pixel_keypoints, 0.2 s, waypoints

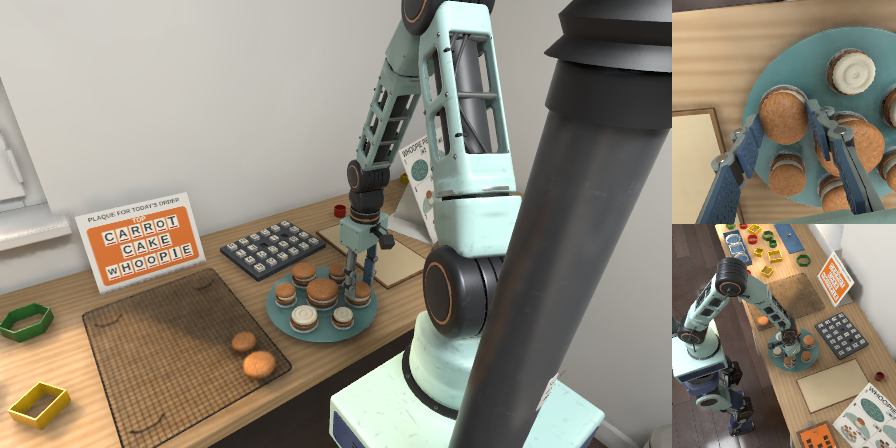R 55 141 929, -3 85 52, -69 35 -63, 51. Base. Camera 647, 3 -86 -50

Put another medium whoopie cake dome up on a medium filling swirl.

R526524501534575507509601494 B500500500
